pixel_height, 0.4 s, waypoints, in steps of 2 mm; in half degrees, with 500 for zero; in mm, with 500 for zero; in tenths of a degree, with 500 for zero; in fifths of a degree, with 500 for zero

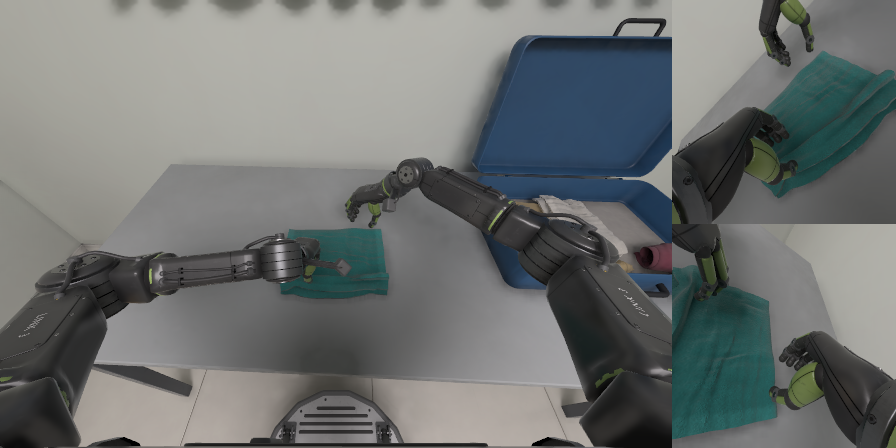R 76 527 487, -1 100 -1, -88 0 48, 42, tips 15 19 124, 21 75 125, 4 75 125, -13 76 122, -28 78 110. L -62 542 328, -1 100 -1, -14 -1 -99, 37, tips 15 -22 124, 21 -73 125, 4 -75 125, -13 -75 122, -28 -77 110. Base. Head 0 48. Camera 1361, 0 74 67, 100 0 0

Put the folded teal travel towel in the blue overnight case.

R340220415501474501501t500500500i500500500m500500500r500500500l500500500 L329276404501506500495t500496500i500503500m500502501r500502500l500502500 B500500500
